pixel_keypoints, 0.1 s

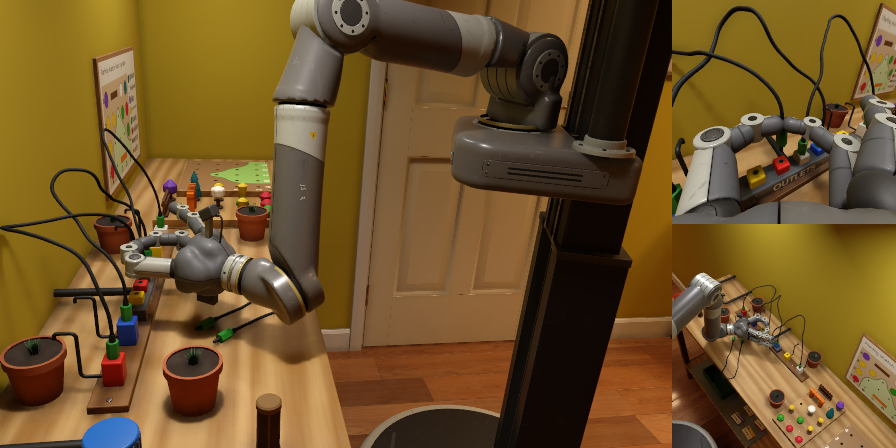R -324 33 889, -93 -23 29, 35 -31 88, 0, tips 0 -13 158, 30 105 171, 0 8 161, -30 105 171. Camera 481, 6 -93 -35

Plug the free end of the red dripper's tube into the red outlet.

R364557502297533502305527502t500519487i500498501m500470477r500499500
